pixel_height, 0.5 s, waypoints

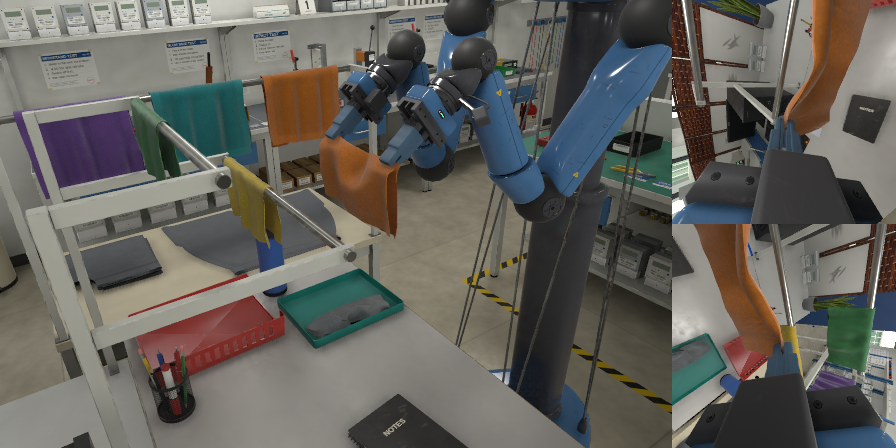R -16 270 932, -67 63 -40, -54 -78 -32, 3. L 78 271 773, -67 62 -40, 54 78 32, 3. Base. Camera 834, -2 45 89, 100 5 0

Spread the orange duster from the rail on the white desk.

R335166494504500493497 L388195493504500494497
